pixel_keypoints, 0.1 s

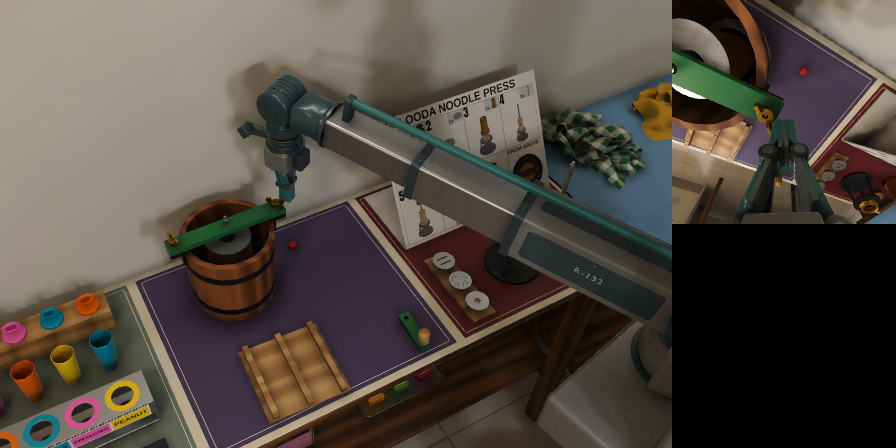R -97 -61 1425, -1 68 73, 52 -62 59, 0. Base. Camera 1234, 1 -68 -73

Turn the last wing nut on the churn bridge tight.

R442401483443475484447465484 B500500500
